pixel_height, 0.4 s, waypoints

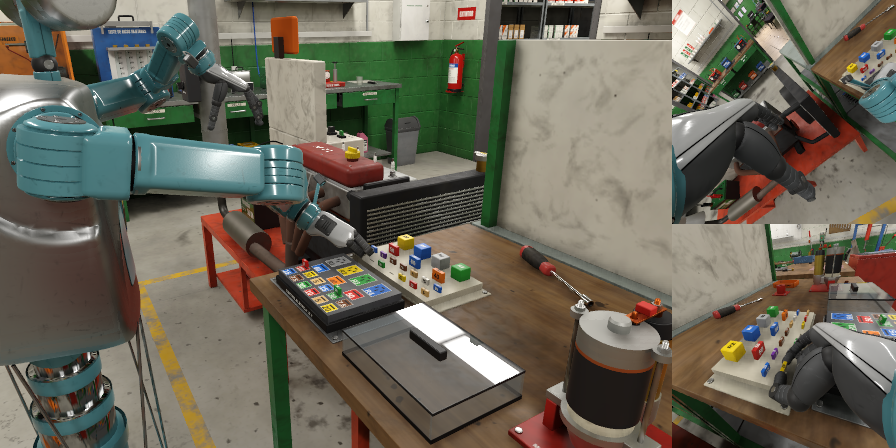R 59 454 1015, 63 69 35, 49 0 -87, 7, tips 17 32 106, 18 61 108, 7 45 63. L -239 192 1179, 0 100 0, -87 0 -49, 96, tips 15 12 123, 21 -106 124, 4 -106 125. Base. Camera 480, -1 36 93, 100 2 0

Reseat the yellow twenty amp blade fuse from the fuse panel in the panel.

R365252022500500500493t499503498i501494497m500500500 L235122288 B500500500
